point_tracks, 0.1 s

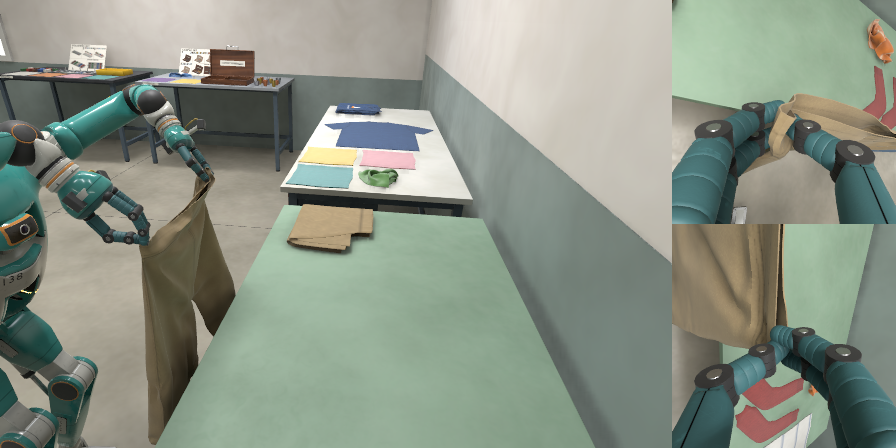R -356 24 758, 64 65 41, 76 -61 -22, 0, tips 0 -4 145, 12 -3 145, -12 4 147. L -337 -121 1066, 59 81 -4, -3 -2 -100, 0, tips 0 5 145, 12 -6 147, -12 -5 147. Base. Camera 1479, 3 -89 -45
0: (81.4, 191.3, 0.708)
1: (136.5, 239.3, 0.760)
2: (143.7, 232.7, 0.755)
3: (0.000, -0.004, 0.145)
4: (0.012, -0.003, 0.145)
5: (-0.012, 0.004, 0.147)
10: (177.0, 138.3, 1.070)
11: (202.5, 175.2, 1.056)
12: (205.2, 176.3, 1.076)
13: (0.000, 0.005, 0.145)
14: (0.012, -0.006, 0.147)
15: (-0.012, -0.005, 0.147)
base: (0.000, 0.000, 0.000)

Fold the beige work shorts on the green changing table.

0: (85.7, 205.5, 0.720)
1: (138.5, 252.6, 0.772)
2: (145.8, 246.4, 0.767)
3: (0.000, 0.024, 0.126)
4: (0.012, -0.023, 0.133)
5: (-0.012, -0.021, 0.133)
10: (178.7, 148.3, 1.082)
11: (203.5, 185.5, 1.069)
12: (206.1, 186.3, 1.089)
13: (0.000, -0.024, 0.126)
14: (0.012, 0.018, 0.133)
15: (-0.012, 0.019, 0.133)
